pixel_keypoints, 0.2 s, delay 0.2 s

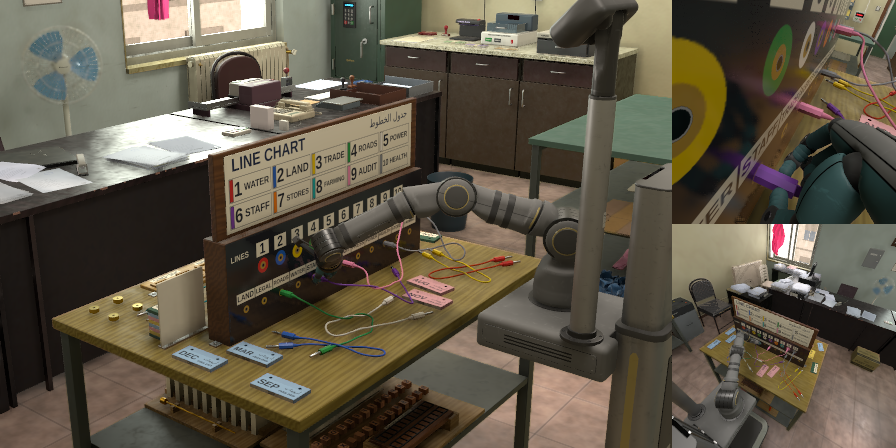R -40 144 2294, -41 70 59, 62 -26 74, 4, tips 13 27 90, 16 49 92, 5 38 53. Base. Camera 942, -1 -95 -32

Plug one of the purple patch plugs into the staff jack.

R508530495484582494492577496t499493500i498508499m500500501
